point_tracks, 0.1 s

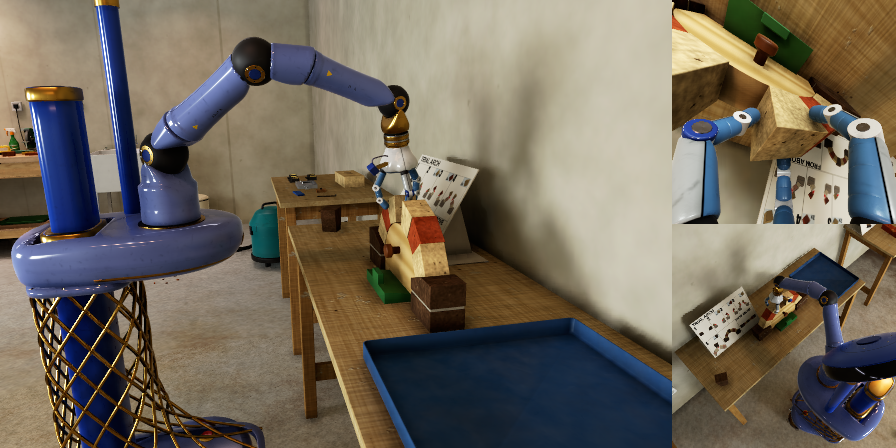R 166 -52 1224, 13 92 37, -21 -34 92, 64, tips 0 -39 146, 36 19 147, -35 19 147. Base. Camera 453, -3 -97 -24
0: (397.1, 155.7, 1.179)
1: (407.1, 207.5, 1.185)
2: (395.8, 197.3, 1.262)
3: (0.000, -0.039, 0.146)
4: (0.036, 0.019, 0.147)
5: (-0.035, 0.019, 0.147)
base: (0.000, 0.000, 0.000)

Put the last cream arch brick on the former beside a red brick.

0: (397.1, 155.7, 1.179)
1: (407.5, 207.9, 1.182)
2: (395.4, 196.9, 1.265)
3: (0.000, -0.043, 0.146)
4: (0.038, 0.022, 0.147)
5: (-0.037, 0.021, 0.146)
